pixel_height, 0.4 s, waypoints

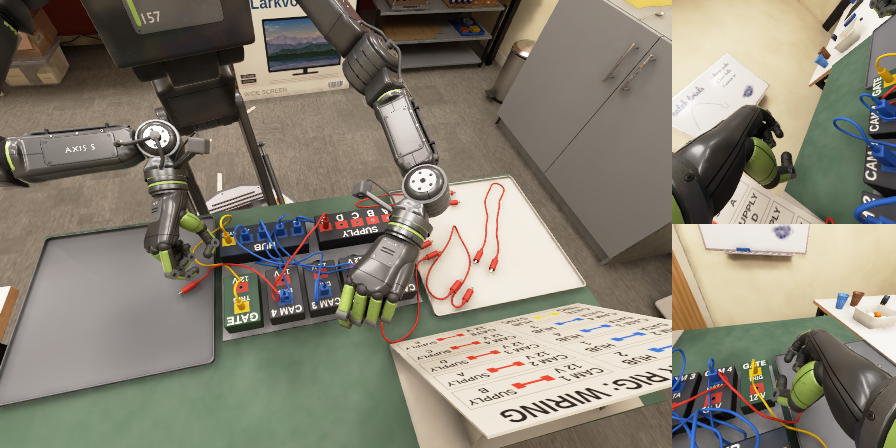R -204 506 248, 50 80 -34, -35 -17 -92, 11, tips 17 28 106, 18 66 108, 6 44 74, -10 40 66, -21 39 60. L 57 477 150, -12 84 -53, 60 49 63, 13, tips 17 -27 107, 17 -67 108, 6 -43 75, -10 -40 66, -21 -39 60. Base. Camera 625, 4 82 56, 100 -5 0

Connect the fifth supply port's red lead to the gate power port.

R203270118502498503502t500498500i500501500m500500500r500500500l499500500 L357319149500500500501t500500500i499500500m500500500r500500500l500500500 B500500500
